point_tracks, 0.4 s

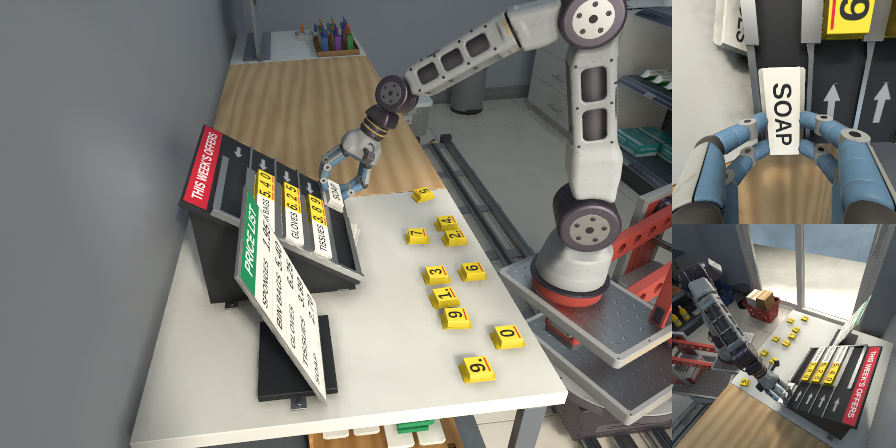R -4 -88 1167, -53 74 40, -84 -41 -36, 31, tips 18 -24 146, 18 23 146, -18 23 146, -18 -23 146. Base. Camera 629, -4 -84 -55
0: (362.1, 143.6, 1.118)
1: (342.6, 189.8, 1.176)
2: (324.2, 180.3, 1.157)
3: (0.018, -0.024, 0.146)
4: (0.018, 0.023, 0.146)
5: (-0.018, 0.023, 0.146)
6: (-0.018, -0.023, 0.146)
base: (0.000, 0.000, 0.000)

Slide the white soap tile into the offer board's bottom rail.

0: (364.3, 148.7, 1.097)
1: (341.6, 194.1, 1.152)
2: (328.3, 187.3, 1.138)
3: (0.018, -0.014, 0.143)
4: (0.018, 0.009, 0.142)
5: (-0.018, 0.009, 0.141)
6: (-0.018, -0.008, 0.141)
